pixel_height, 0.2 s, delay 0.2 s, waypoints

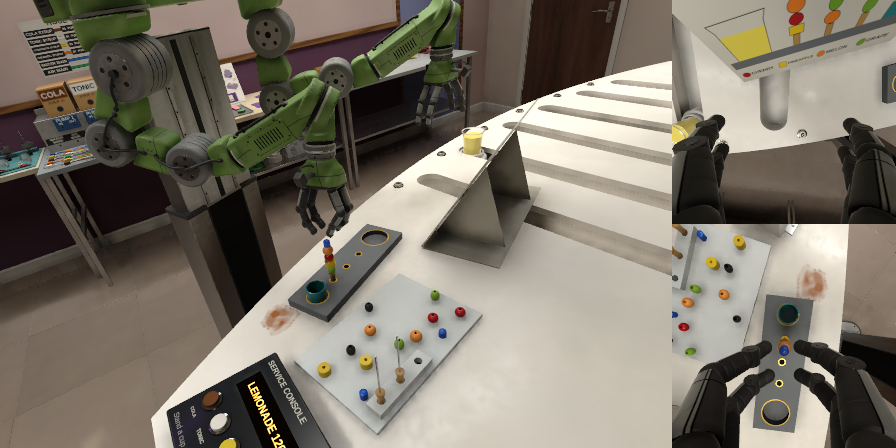R -83 431 692, -9 98 -19, -89 1 45, 23, tips 19 -20 146, 18 19 146, -18 19 146, -18 -19 146. L 257 353 1103, 0 100 0, -79 0 -62, 126, tips 18 74 147, 18 -74 147, -18 -74 147, -18 74 147. Base. Camera 595, -7 52 85, 99 14 0

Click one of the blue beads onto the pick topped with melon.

R321227168473496514501t500500500i500502500m500501501r500498500 L440113242500499500500 B500500500
